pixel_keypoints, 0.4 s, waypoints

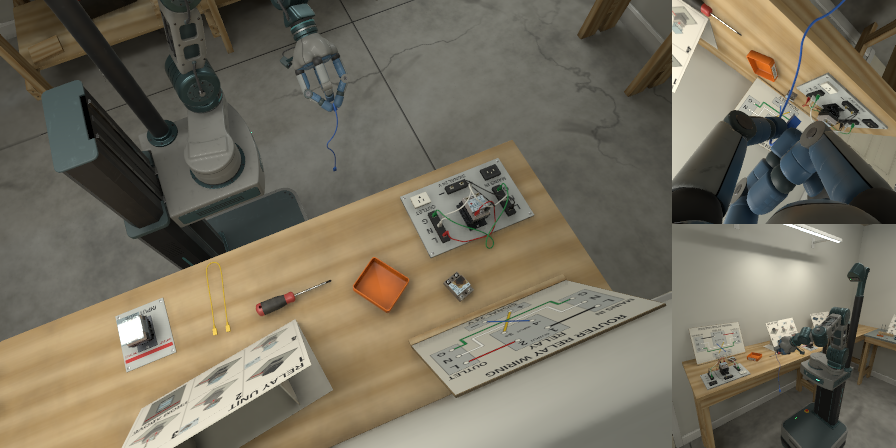R -8 -290 1084, 37 90 24, 93 -38 -4, 0, tips 0 -9 157, -23 0 98, 0 10 155, 12 0 135. Base. Camera 1996, -7 -38 -92

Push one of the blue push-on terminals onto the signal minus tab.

R515299577524370573534364573t500511494i499500501m500488493r502500499 B500500500
